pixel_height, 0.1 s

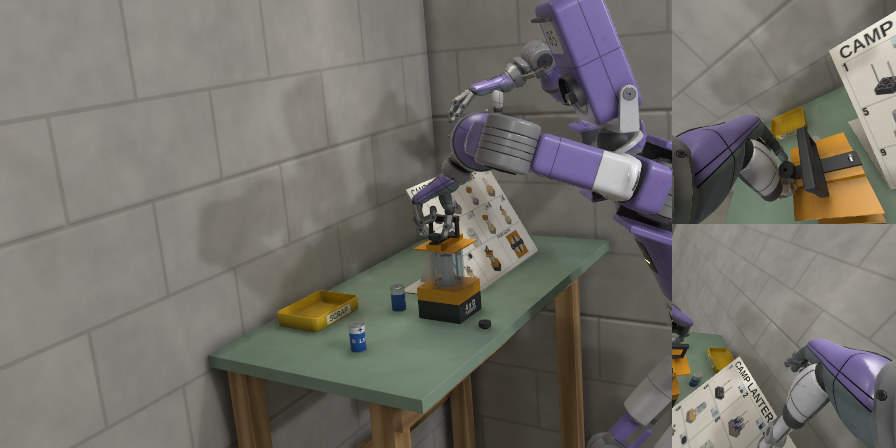R 323 252 1970, -34 94 1, -94 -34 2, 96, tips 15 -12 123, 21 106 124, 4 106 125, -13 107 122. L 168 441 1674, 0 100 0, 95 0 -32, 16, tips 14 -25 124, 16 -68 125, 6 -44 67, -10 -41 59. Base. Camera 643, -2 23 97, 99 11 0

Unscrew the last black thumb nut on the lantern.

R475123391500500500500t500500500i500500500r500500500 L433232202500551499502t500502499i500500499m500500501r500500501 B500500500
